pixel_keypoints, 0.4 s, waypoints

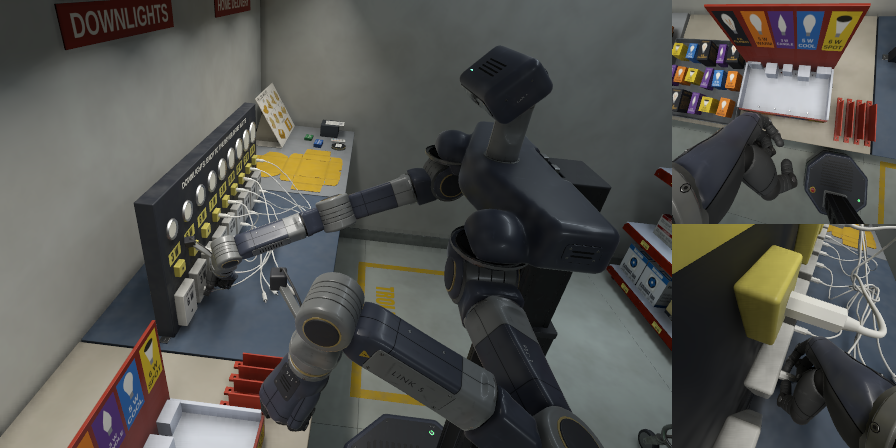R -375 199 1215, -48 82 32, 10 -31 95, 2, tips 13 36 105, 18 61 109, 7 45 62, -10 43 56, -22 42 51. L -50 259 639, 25 48 84, 77 -62 12, 11, tips 18 -29 106, 18 -66 107, 6 -44 74, -10 -40 66, -21 -39 60. Base. Camera 850, 8 -86 -50

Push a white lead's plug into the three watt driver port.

R391546495371602482378589507t500477506i497527504m499500508r500499505l500499504 L437731499475739500458762499t500500500i500500500m500500500r500499501l500500500 B500500500
